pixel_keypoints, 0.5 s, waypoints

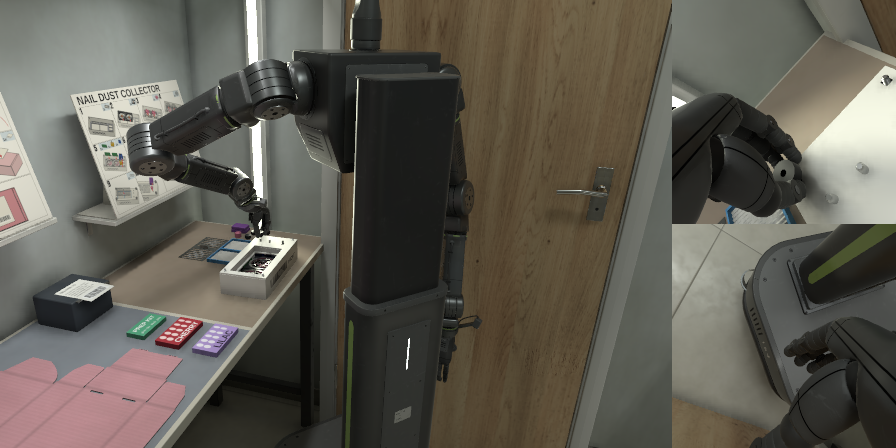R 326 403 1439, 28 60 75, -44 78 -45, 81, tips 13 -10 103, 18 89 104, 3 90 105, -11 90 102, -24 88 86. L -224 27 1484, -3 94 35, -38 32 -87, 12, tips 11 -27 104, 20 -51 105, 4 -54 105, -8 -34 51, -18 -33 46. Base. Camera 1400, 2 -93 -36

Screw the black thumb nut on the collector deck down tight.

R606680500617683500605730500t500500500 L422453501420511507426510495t503487495i499505499m500509497r499500498l500499497 B500500500
